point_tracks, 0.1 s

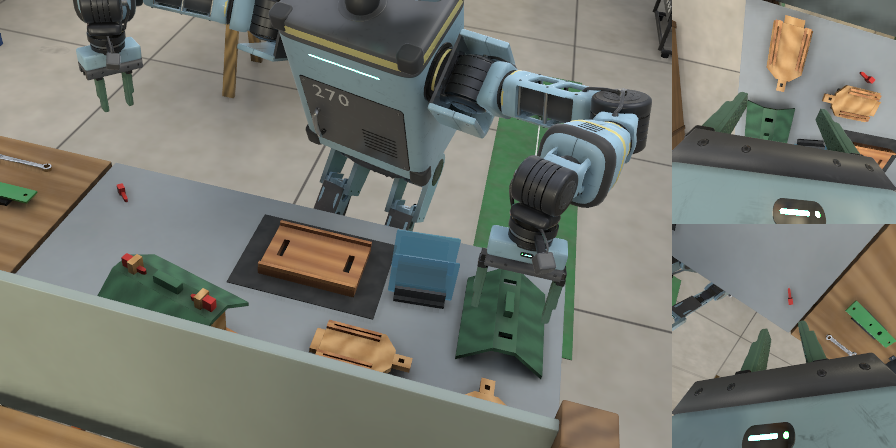R -441 -247 1435, -6 76 65, -83 33 -46, 40. L 271 126 1100, -10 86 49, -96 -22 18, 96. Base. Camera 1022, 6 -75 -65
0: (107.2, 45.9, 1.357)
1: (130.2, 97.0, 1.449)
2: (101.5, 104.4, 1.422)
10: (528.6, 238.3, 1.041)
11: (472.8, 295.8, 1.110)
12: (548.5, 313.6, 1.089)
base: (0.000, 0.000, 0.000)

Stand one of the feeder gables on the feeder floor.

0: (107.3, 45.9, 1.357)
1: (130.3, 97.1, 1.449)
2: (101.6, 104.4, 1.421)
10: (521.6, 261.4, 1.070)
11: (480.2, 319.0, 1.136)
12: (528.5, 330.6, 1.123)
